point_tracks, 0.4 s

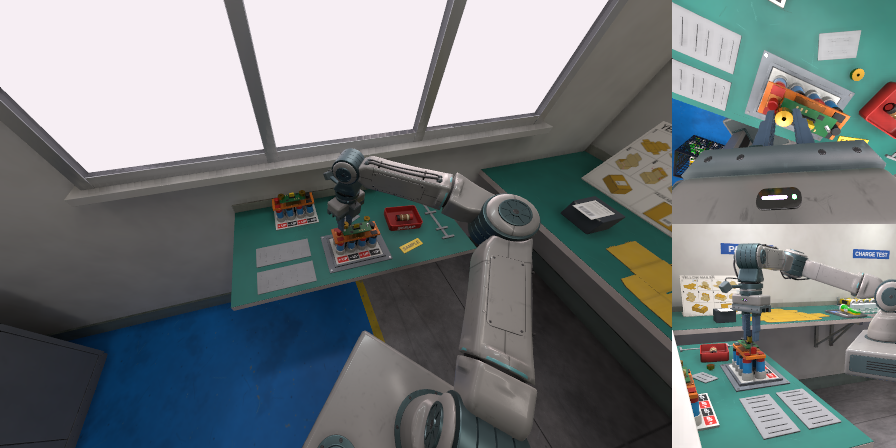R 29 0 733, -2 65 76, 73 -51 45, 25. Base. Head 32 50. Camera 693, 0 -65 -76
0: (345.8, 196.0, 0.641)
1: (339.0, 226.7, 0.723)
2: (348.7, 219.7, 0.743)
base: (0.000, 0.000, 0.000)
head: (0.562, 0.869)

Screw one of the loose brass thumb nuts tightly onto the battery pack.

0: (346.1, 196.7, 0.642)
1: (339.9, 226.7, 0.725)
2: (348.3, 220.6, 0.743)
